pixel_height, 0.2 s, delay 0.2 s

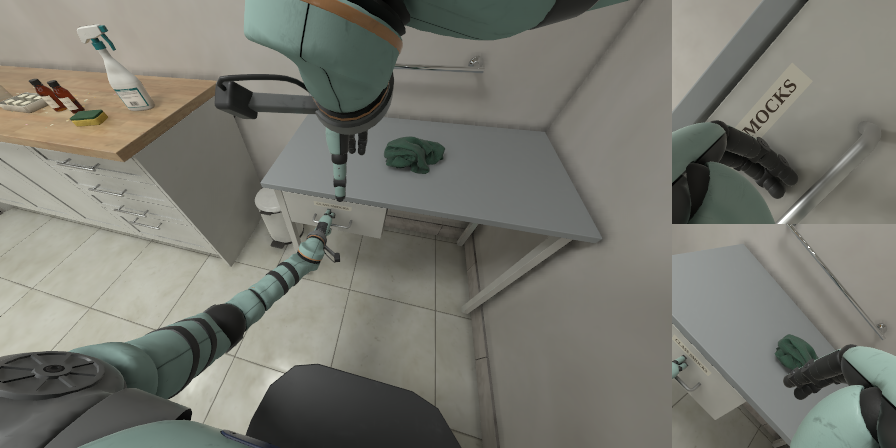R 10 194 247, 0 100 0, 24 0 97, 81, tips 13 -10 103, 18 89 104, 3 90 105. L -44 651 513, 16 76 63, -18 65 -74, 36, tips 12 -15 104, 18 -64 106, 4 -64 105. Base. Head 14 43. Camera 720, -3 79 62, 100 4 0

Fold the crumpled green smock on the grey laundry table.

R348167526500500500500 L328223092500500500498t501499500i499501500m499501500 B500500500
